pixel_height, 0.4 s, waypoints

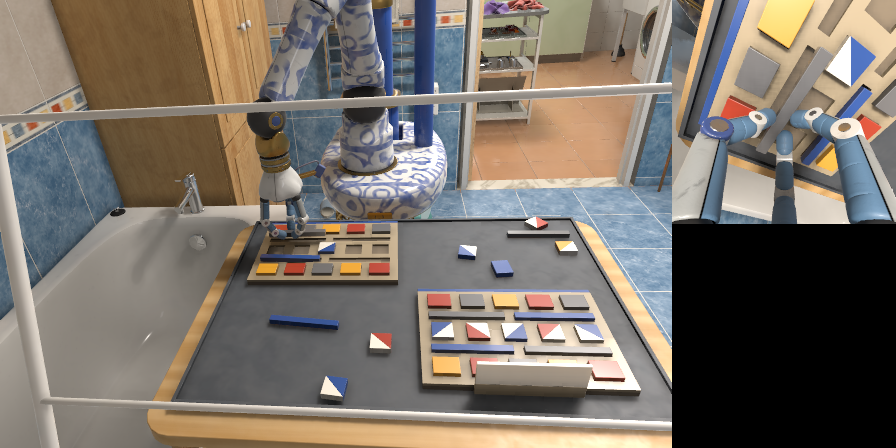R -145 539 873, 4 100 -2, -10 -1 -100, 17, tips 0 -18 147, 13 8 146, -13 8 146. Base. Camera 593, -4 52 85, 100 8 0

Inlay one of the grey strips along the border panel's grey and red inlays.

R289231047501500500485t500502499i499498499m501499499 B500500500
